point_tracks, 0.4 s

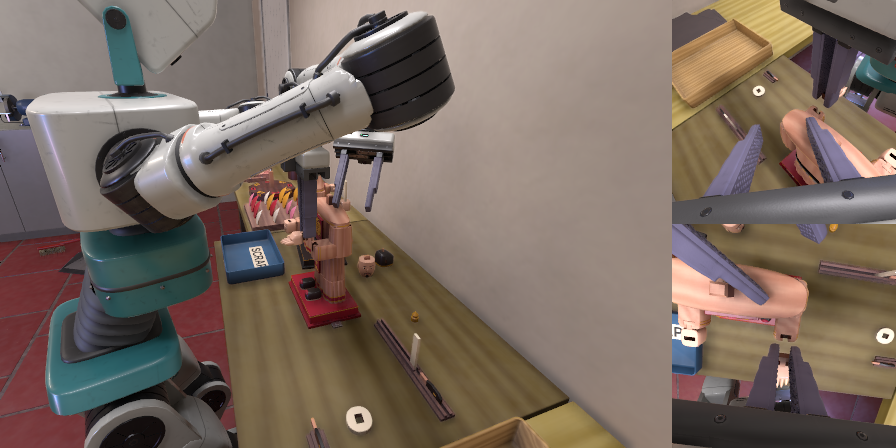R -55 10 691, -1 91 40, 35 38 -86, 13. L 34 -44 726, -21 91 -36, -96 -13 23, 57. Base. Camera 518, 1 -91 -41
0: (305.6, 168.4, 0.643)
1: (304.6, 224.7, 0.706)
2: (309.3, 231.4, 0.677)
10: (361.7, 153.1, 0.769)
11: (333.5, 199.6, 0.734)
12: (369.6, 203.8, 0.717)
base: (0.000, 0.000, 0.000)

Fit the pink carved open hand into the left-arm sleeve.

0: (313.2, 171.0, 0.649)
1: (312.5, 227.8, 0.706)
2: (315.4, 231.8, 0.689)
10: (361.7, 156.4, 0.772)
11: (333.9, 203.5, 0.740)
12: (369.9, 207.5, 0.722)
